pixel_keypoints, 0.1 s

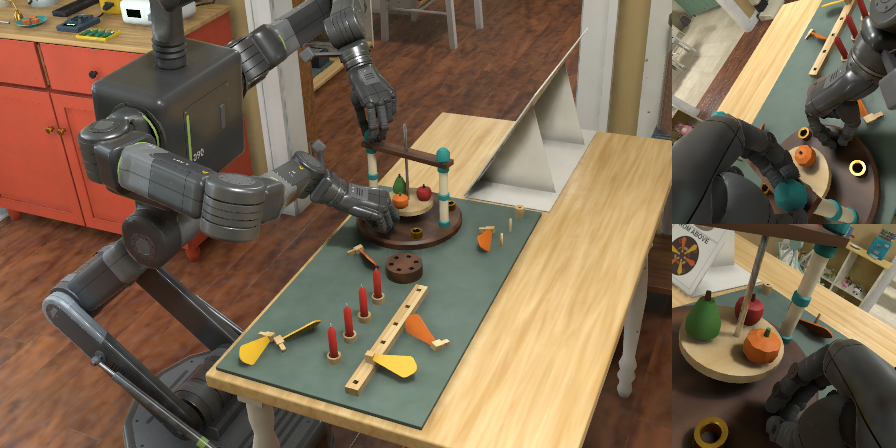R 92 4 1745, 30 64 70, 95 -16 -26, 0, tips 16 41 123, 24 57 125, 6 54 124, -10 41 66, -21 39 59. L 71 -187 1768, 9 85 52, -47 -43 78, 23, tips 15 -27 125, 24 -65 125, 7 -66 125, -10 -40 66, -21 -39 60. Base. Camera 955, -8 -85 -52

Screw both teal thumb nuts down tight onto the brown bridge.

R528446502535508503551504501t498488503i500500500m501509505l499500499 L529284500530361497536368504t500495500i500500500m500501500r500500500l500500500 B500500500
